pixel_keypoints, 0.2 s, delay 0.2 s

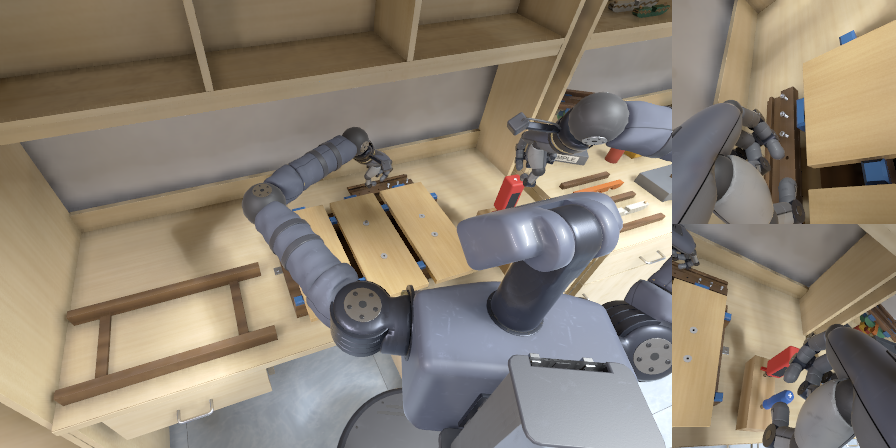R 373 -96 770, -1 69 73, 8 -72 69, 10, tips 18 29 106, 18 65 108, 6 43 74, -10 40 66, -22 39 59. L 125 -124 1174, -6 67 74, -74 47 -48, 10, tips 17 -29 107, 18 -65 108, 6 -43 74, -10 -40 66, -22 -39 59. Base. Camera 1624, 1 -69 -72

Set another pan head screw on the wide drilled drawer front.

R707350500685433503681422498t500500500i500500500m500500500r500500500l501500500 L554385572547434562552425569t501500500i500500500m500500500r500500500l500500500
